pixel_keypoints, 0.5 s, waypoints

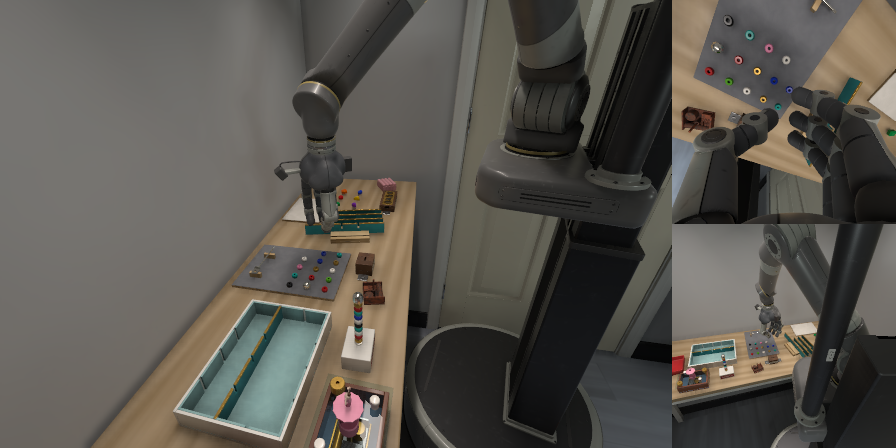R -27 -11 770, 1 82 57, -26 -55 79, 12, tips 0 -19 176, 30 17 178, 0 16 178, -30 16 177. Camera 485, -5 -88 -48

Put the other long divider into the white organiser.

R505411655506474648506467638t500500500i500500500m500500500r500499500
